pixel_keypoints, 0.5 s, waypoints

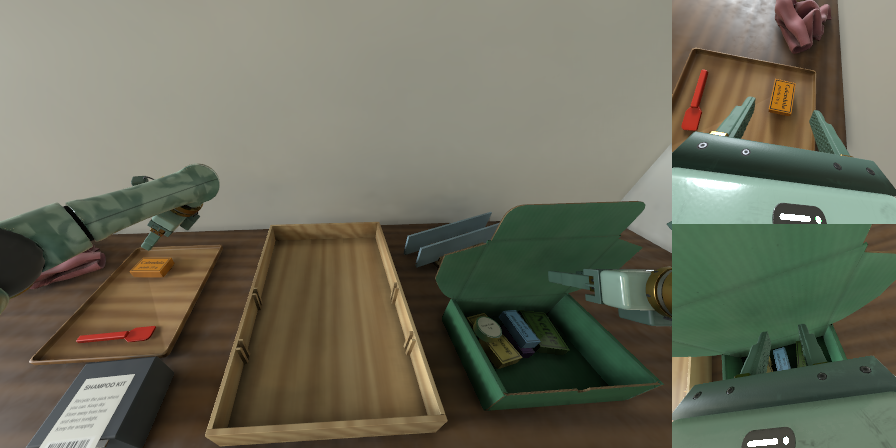R 422 96 401, 2 9 100, 100 1 -2, 39. L -449 25 570, -73 55 40, 0 -59 81, 77. Base. Head 8 37. Camera 505, 0 -80 -60

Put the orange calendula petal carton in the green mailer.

R830600499 L331529633324543616302581633
